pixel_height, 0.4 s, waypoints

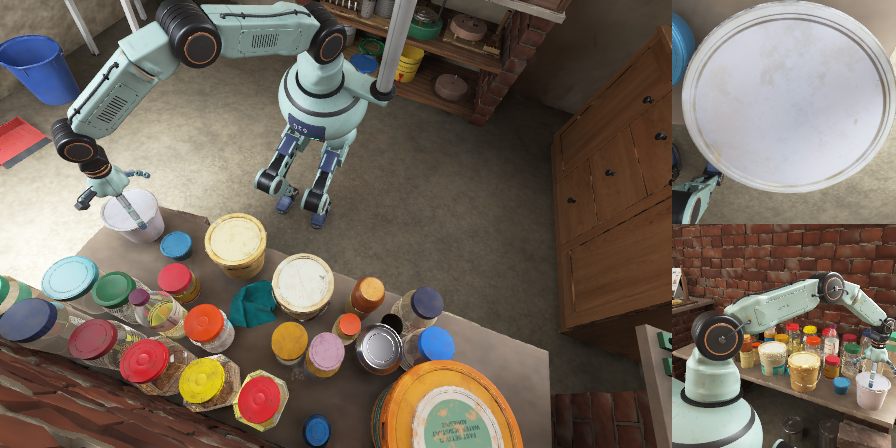R -507 821 501, 1 100 -1, -69 1 73, 142, tips 0 -105 130, 91 52 132, -91 52 132. Base. Camera 977, 11 86 50, 99 -13 0

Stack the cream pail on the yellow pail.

R144213175504496497500t500500500i501501499m499501499 B500500500
